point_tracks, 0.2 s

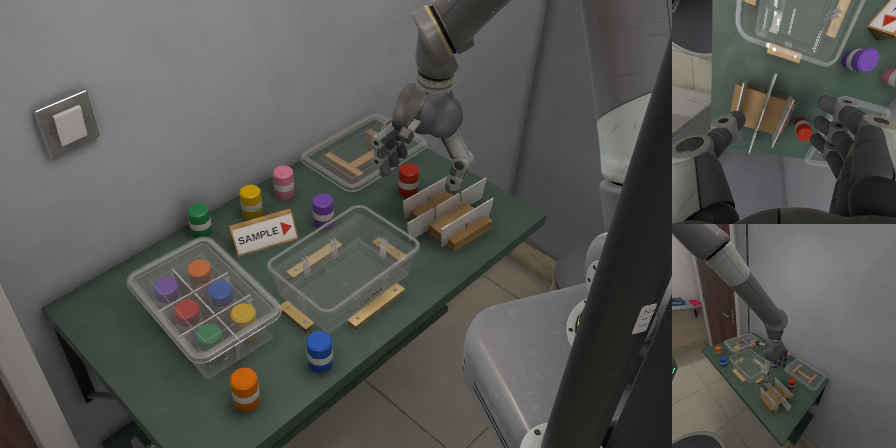R 148 -98 1280, -4 69 72, -84 -42 35, 94, tips 0 -66 176, 30 52 178, 0 52 178, -30 52 178. Base. Camera 930, -2 -74 -67
0: (427.9, 113.1, 1.193)
1: (447.5, 180.2, 1.260)
2: (390.9, 155.1, 1.300)
3: (0.000, -0.066, 0.176)
4: (0.030, 0.052, 0.178)
5: (0.000, 0.052, 0.178)
6: (-0.030, 0.052, 0.178)
base: (0.000, 0.000, 0.000)

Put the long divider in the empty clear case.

0: (450.1, 124.4, 1.218)
1: (458.8, 189.5, 1.285)
2: (418.6, 162.5, 1.327)
3: (0.000, -0.055, 0.176)
4: (0.030, 0.040, 0.178)
5: (0.000, 0.040, 0.178)
6: (-0.030, 0.040, 0.178)
